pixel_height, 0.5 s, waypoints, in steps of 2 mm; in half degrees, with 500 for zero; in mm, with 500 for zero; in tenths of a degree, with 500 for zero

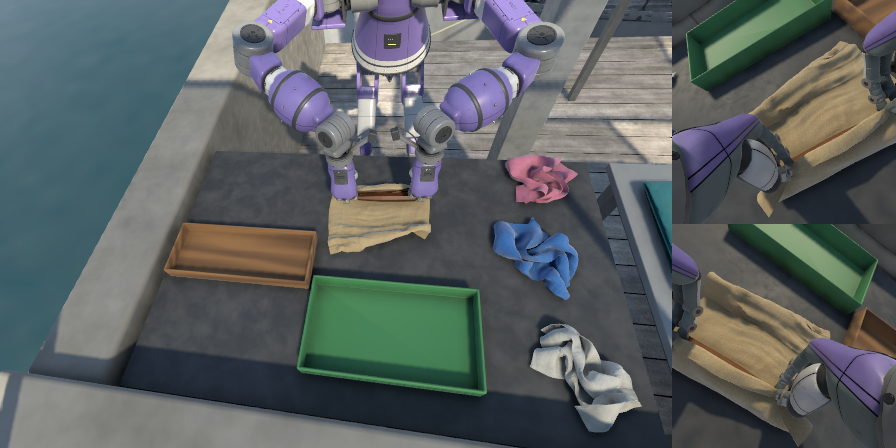R -36 787 599, 10 87 49, -8 50 -86, 0, tips 17 47 121, 22 58 126, 4 53 124, -13 52 122. L 131 786 593, -4 87 50, 2 -50 87, 0, tips 17 -47 121, 23 -59 125, 4 -55 124, -13 -52 122. Base. Camera 1647, -9 85 52, 99 11 0

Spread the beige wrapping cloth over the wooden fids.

R352193424500500500500t501518491i498483493m500495498r500500500 L413190427500500500500t501483492i497516493m500505497r500500500
